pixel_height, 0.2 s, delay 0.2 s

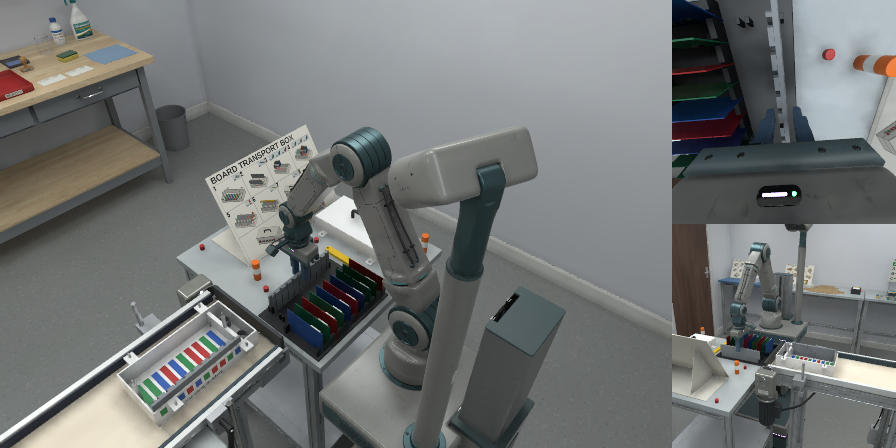R -107 1022 989, 0 100 0, -75 0 66, 25. Base. Camera 1090, 0 65 76, 100 1 0

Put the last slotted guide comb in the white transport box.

R299272067500500500475 B500500500
